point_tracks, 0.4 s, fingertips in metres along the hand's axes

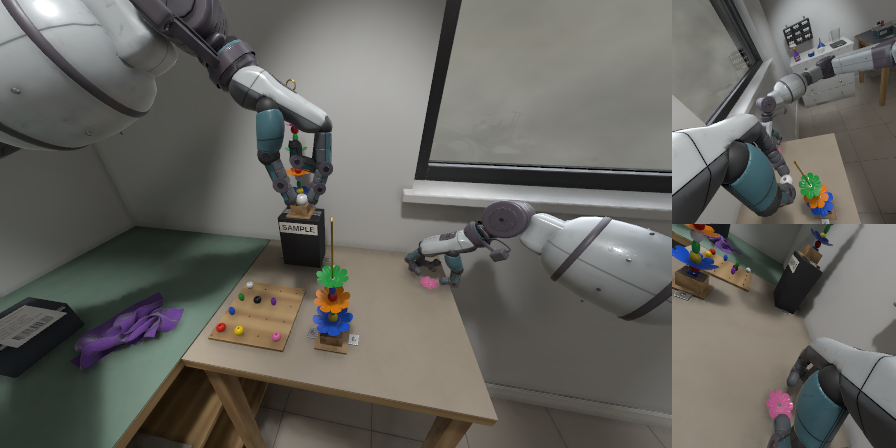R 268 156 639, 0 87 50, -82 -28 49, 28, tips 24 25 133, 24 92 135, 9 54 93. L -52 -48 345, 2 92 38, -98 10 -19, 3, tips 22 -41 153, 24 -73 155, 9 -55 79. Base. Head 10 30. Camera 1272, 0 -87 -50
0: (438.5, 243.1, 0.579)
1: (437.7, 281.1, 0.627)
2: (420.4, 274.4, 0.651)
3 thumb: (0.024, 0.025, 0.133)
4 index: (0.024, 0.092, 0.135)
5 middle: (0.009, 0.054, 0.093)
10: (294.1, 103.8, 0.299)
11: (293.7, 192.2, 0.343)
12: (308.7, 191.0, 0.347)
13 thumb: (0.022, -0.041, 0.153)
14 index: (0.024, -0.073, 0.155)
15 middle: (0.009, -0.055, 0.079)
base: (0.000, 0.000, 0.000)
head: (0.171, 0.522)

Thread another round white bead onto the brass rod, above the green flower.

0: (438.5, 243.4, 0.579)
1: (437.8, 281.4, 0.627)
2: (420.4, 274.6, 0.651)
4 index: (0.025, 0.092, 0.135)
5 middle: (0.009, 0.054, 0.092)
10: (327.7, 109.9, 0.294)
11: (324.1, 198.8, 0.338)
12: (337.0, 197.7, 0.341)
13 thumb: (0.023, -0.051, 0.150)
14 index: (0.026, -0.062, 0.151)
